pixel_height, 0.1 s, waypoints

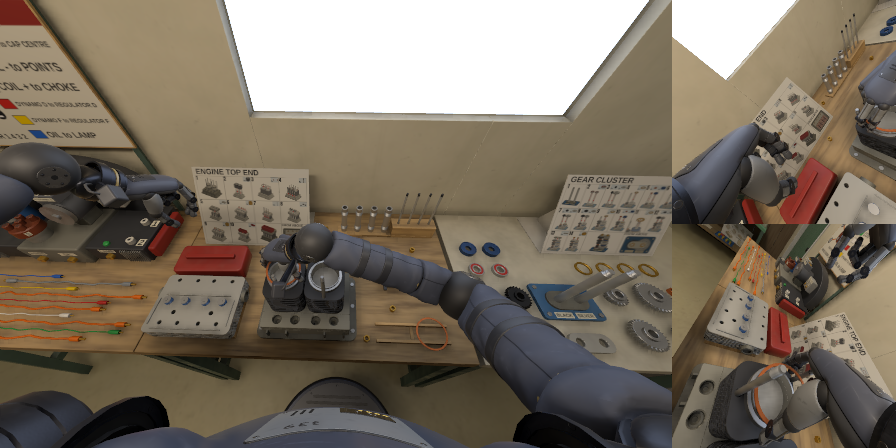R -140 536 296, 0 100 8, -90 -3 44, 90, tips 15 -7 125, 24 99 126, 6 96 125, -10 41 61, -22 40 56. L -359 388 353, 0 100 0, -44 0 -90, 24, tips 15 -27 124, 24 -67 125, 6 -67 125, -10 -40 66, -22 -39 59. Base. Head 2 49. Camera 740, 0 76 65, 100 0 0

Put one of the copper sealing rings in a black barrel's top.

R282270201497500499485t499504501i500498500m500499500r500500500l500500500 L182216353500501500499t500500500i500500500m500501500r500500500l500500500
